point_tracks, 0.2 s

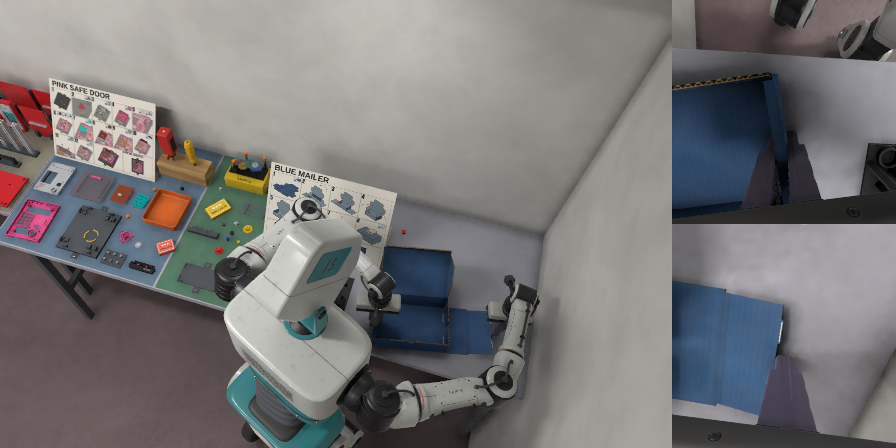R 504 340 1777, -7 53 84, 99 11 1, 0. L 124 311 1799, -2 54 84, -100 -8 3, 9. Base. Camera 1696, 2 -54 -84
0: (506.6, 315.3, 1.676)
1: (491.1, 329.9, 1.777)
2: (497.3, 330.6, 1.778)
10: (376.8, 304.7, 1.697)
11: (369.2, 319.7, 1.799)
12: (378.3, 320.5, 1.798)
base: (0.000, 0.000, 0.000)

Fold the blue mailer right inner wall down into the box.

0: (505.6, 315.8, 1.682)
1: (488.7, 330.2, 1.783)
2: (494.9, 331.0, 1.784)
10: (376.7, 305.8, 1.707)
11: (369.6, 320.8, 1.808)
12: (377.9, 321.5, 1.807)
